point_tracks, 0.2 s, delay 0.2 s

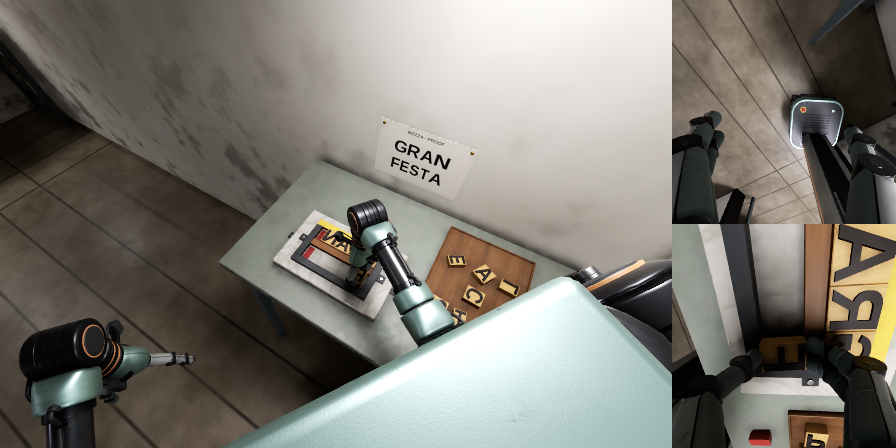R 65 138 821, -1 65 76, 52 -64 56, 45, tips 0 -31 145, 12 30 146, -12 31 146. L -382 314 605, 0 58 81, 91 -33 24, 126, tips 0 75 145, 12 -74 147, -12 -74 147. Base. Camera 1676, 0 -58 -81
0: (361.7, 247.1, 0.730)
1: (352.5, 281.0, 0.803)
2: (363.6, 264.0, 0.839)
3: (0.000, -0.031, 0.145)
4: (0.012, 0.030, 0.146)
5: (-0.012, 0.031, 0.146)
10: (114.9, 363.4, 0.508)
11: (186.8, 359.1, 0.622)
12: (111.6, 391.0, 0.588)
13: (0.000, 0.075, 0.145)
14: (0.012, -0.074, 0.147)
15: (-0.012, -0.074, 0.147)
base: (0.000, 0.000, 0.000)

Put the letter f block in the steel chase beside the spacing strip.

0: (360.2, 252.8, 0.726)
1: (354.2, 281.8, 0.810)
2: (362.9, 267.9, 0.835)
3: (0.000, -0.018, 0.142)
4: (0.012, 0.020, 0.144)
5: (-0.012, 0.020, 0.144)
10: (114.6, 363.7, 0.507)
11: (186.6, 359.4, 0.622)
12: (111.3, 391.3, 0.587)
